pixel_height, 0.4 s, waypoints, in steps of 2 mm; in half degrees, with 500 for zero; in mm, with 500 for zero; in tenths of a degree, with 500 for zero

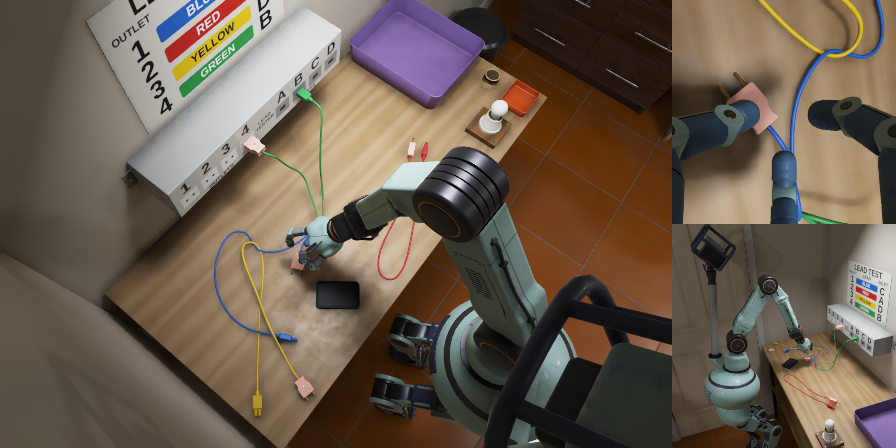R -35 1116 407, -54 84 2, -19 -14 97, 37, tips 0 -27 146, 23 13 146, -23 13 146. Base. Camera 1978, 4 92 39, 100 -4 0

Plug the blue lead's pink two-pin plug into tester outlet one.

R307250424505451527501t500499500i500500500m499500500 B500500500
